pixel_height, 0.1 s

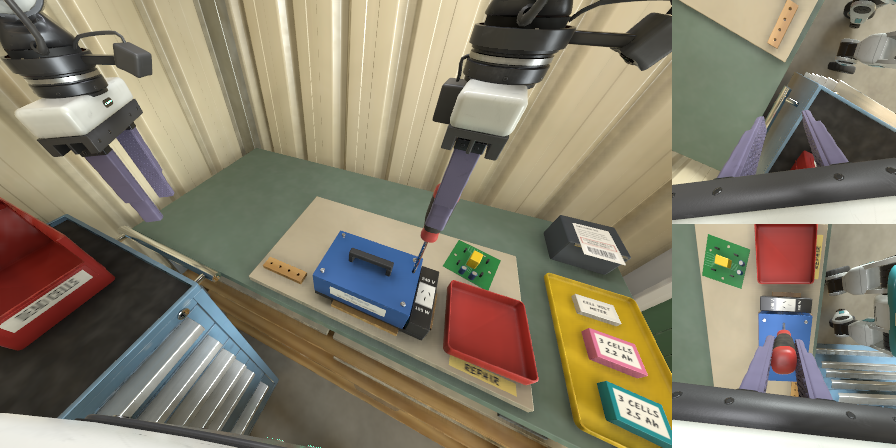R 150 215 239, 0 100 0, -51 0 -86, 29. L -301 241 294, 1 100 0, 21 0 -98, 54. Base. Head 8 45. Camera 497, 0 71 71, 100 0 0

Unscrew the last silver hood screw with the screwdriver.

R438214282500540500471 L157200257 B500500500
